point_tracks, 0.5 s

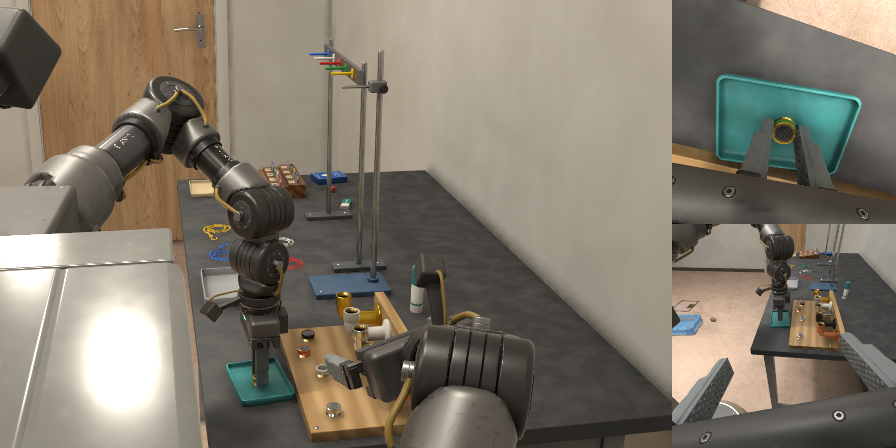R 53 128 935, -29 2 96, 91 -29 29, 110. L -127 251 1488, -2 94 33, -26 -33 91, 22. Camera 758, 2 -94 -33
0: (430.6, 359.1, 0.820)
1: (328.9, 365.4, 0.916)
2: (439.6, 324.3, 0.953)
10: (258.4, 307.4, 1.448)
11: (256.9, 366.6, 1.507)
12: (261.5, 378.8, 1.468)

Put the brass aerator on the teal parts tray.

0: (430.7, 359.2, 0.820)
1: (329.0, 365.5, 0.916)
2: (439.7, 324.3, 0.953)
10: (258.2, 306.7, 1.447)
11: (255.2, 362.1, 1.519)
12: (262.8, 382.4, 1.455)
